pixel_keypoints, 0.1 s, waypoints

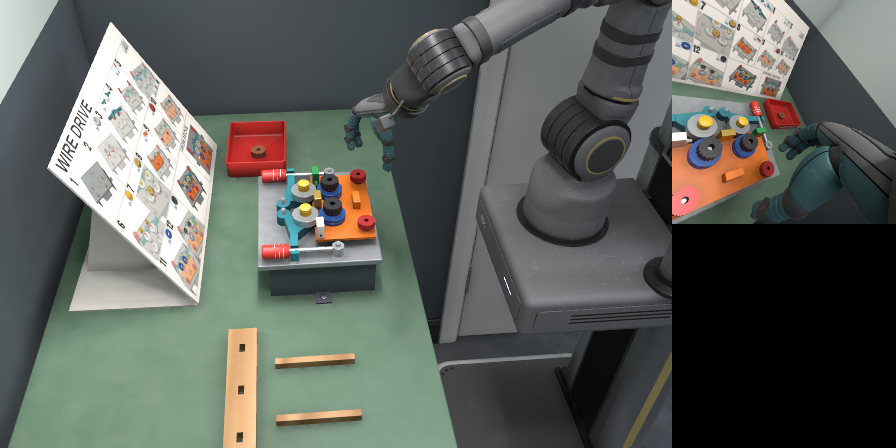R 52 -107 1014, 0 76 65, -61 -52 60, 61, tips 12 3 104, 20 76 105, 5 76 106. Base. Camera 1583, 0 -76 -66

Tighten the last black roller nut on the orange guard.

R555278485579393503522380472t500500500i499500500m500501500 B499500500
